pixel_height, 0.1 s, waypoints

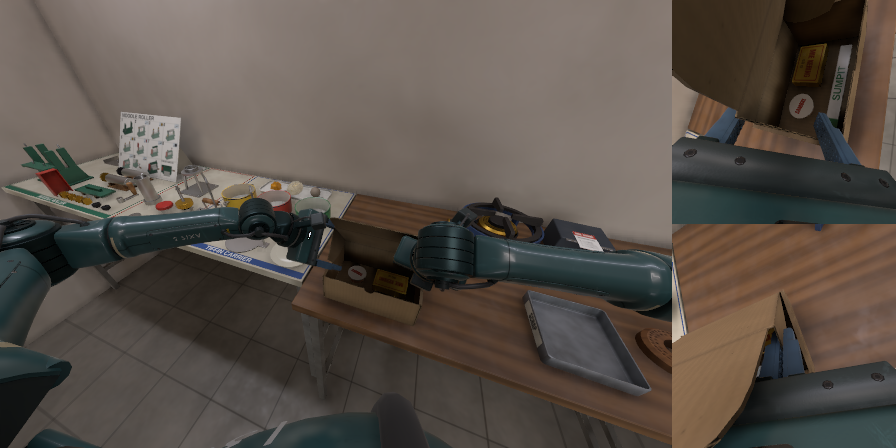R 181 353 321, 23 78 59, 87 10 -49, 2. L 9 367 394, 73 62 28, -23 62 -75, 78. Base. Head 13 37. Camera 493, 0 60 80, 100 0 0

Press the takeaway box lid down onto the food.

R421268137499500500503 L339248125499500500490 B500500500 E502499
